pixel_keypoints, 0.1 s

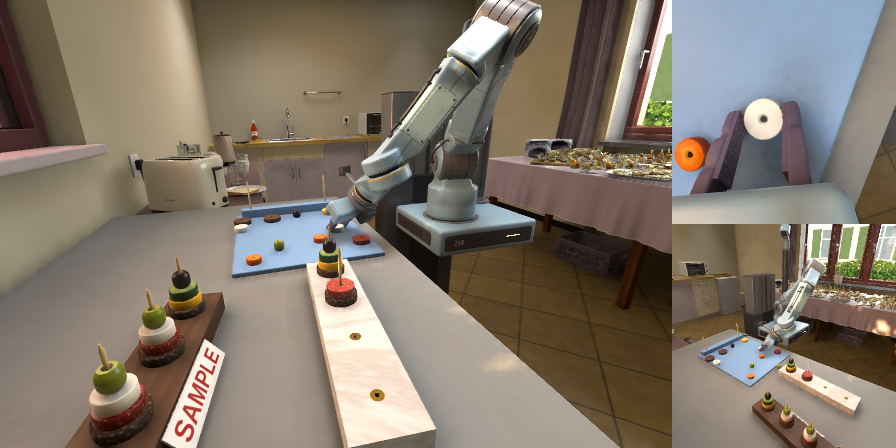R 17 -3 760, -43 56 71, 73 -25 64, 33. Camera 269, -4 -95 -32

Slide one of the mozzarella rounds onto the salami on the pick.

R533446493500497496514490491
